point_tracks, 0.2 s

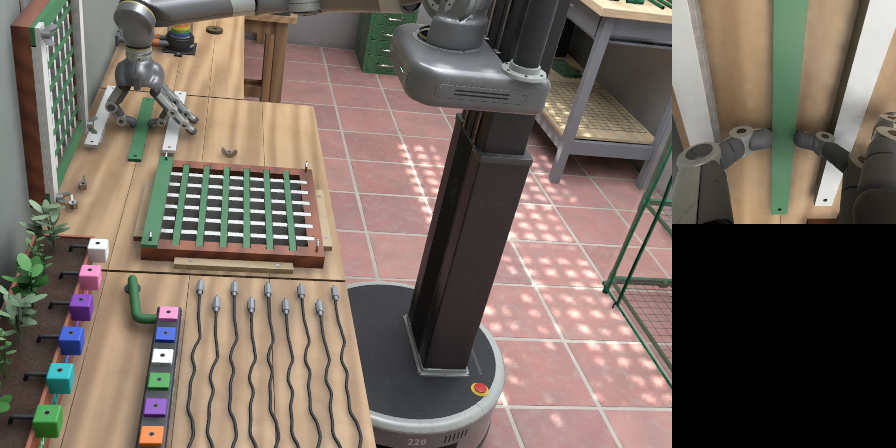R -474 -240 1767, -10 83 54, 99 2 15, 23, tips 0 -25 158, 30 122 160, 0 22 160, -30 121 161. Base. Camera 1600, 13 -83 -54
0: (139.1, 78.6, 1.702)
1: (132.3, 124.5, 1.764)
2: (150.6, 125.2, 1.771)
3: (0.000, -0.025, 0.158)
4: (0.030, 0.122, 0.160)
5: (0.000, 0.022, 0.160)
6: (-0.030, 0.121, 0.161)
base: (0.000, 0.000, 0.000)

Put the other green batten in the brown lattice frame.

0: (139.1, 77.7, 1.701)
1: (135.6, 123.7, 1.764)
2: (147.2, 124.2, 1.768)
3: (0.000, -0.024, 0.156)
4: (0.030, 0.116, 0.164)
5: (0.000, 0.017, 0.158)
6: (-0.030, 0.116, 0.164)
